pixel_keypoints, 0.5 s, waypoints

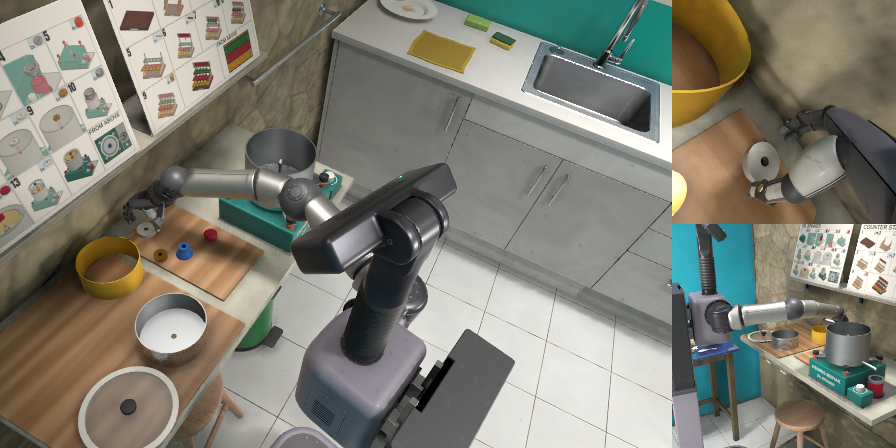R -475 -1 1230, -16 66 73, -94 -34 10, 59, tips 13 4 104, 20 75 105, 6 75 106, -8 34 55. Base. Camera 1020, 16 -66 -74

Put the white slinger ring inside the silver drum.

R303452510322509510298495509t500506500i500496500m500495500r500500500 B500500500
